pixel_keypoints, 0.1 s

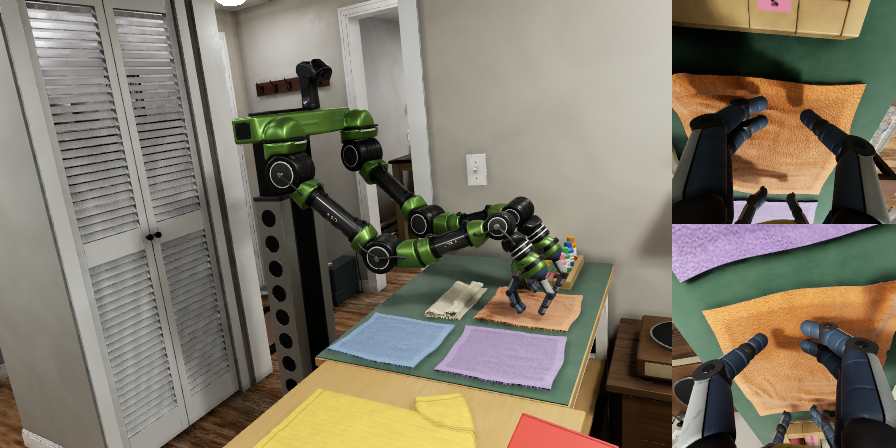R 518 223 1378, 13 97 22, -78 -4 63, 36, tips 0 -27 145, 12 26 146, -12 26 146. L 612 183 1517, 12 97 22, 82 3 -57, 36, tips 0 27 146, 12 -26 147, -12 -25 147. Base. Camera 1437, -12 -97 -22

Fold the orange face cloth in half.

R684560507699627506675621509t500500500i500500500m500501500 L701534506713594504690591507t500500500i500500501m500500501 B500500500
